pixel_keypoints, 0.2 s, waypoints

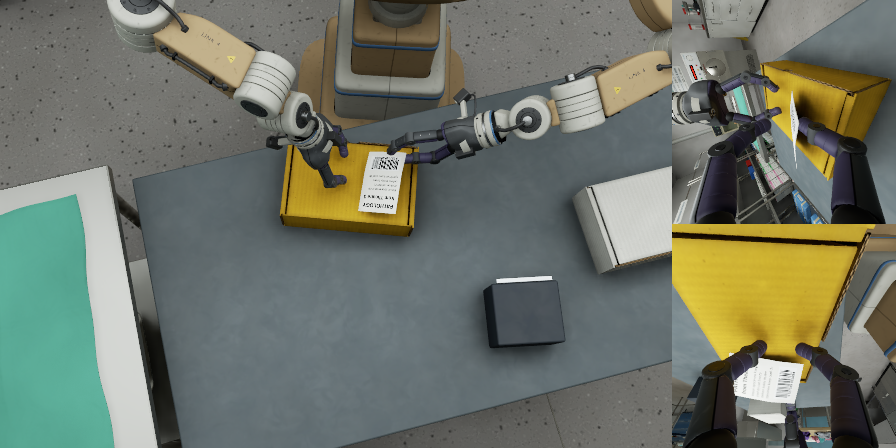R 11 -111 1240, 38 25 89, 9 -97 24, 33, tips 0 -28 148, 0 21 146. L 115 -124 1207, -85 20 48, 52 25 82, 29, tips 0 23 145, 0 -23 147. Base. Camera 1280, 0 -24 -97

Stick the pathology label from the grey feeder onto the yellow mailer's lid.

R490370494515425495517388494t500506498i500501501 L653365488590397483581385486t500499501i500499499 B500500500
